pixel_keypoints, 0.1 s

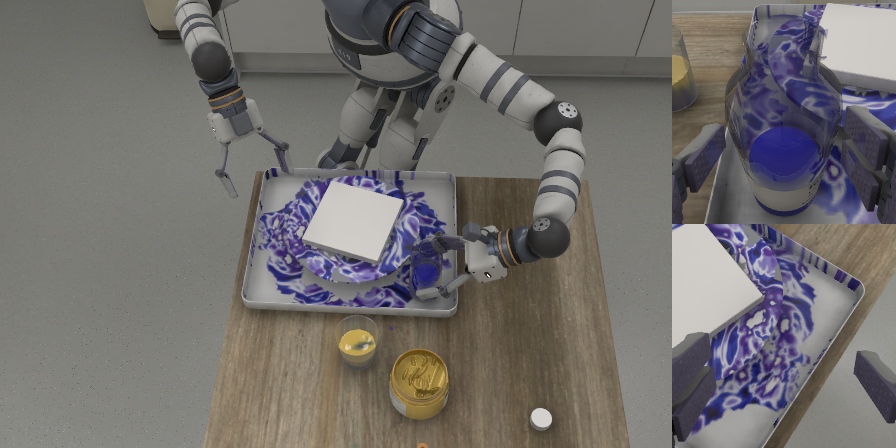R -141 -81 1358, 33 88 34, -86 43 -26, 100. L 161 85 1327, -83 27 48, 8 -80 59, 84. Camera 1194, -6 -60 -80

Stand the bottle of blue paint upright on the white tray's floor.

R399344500 L665535485
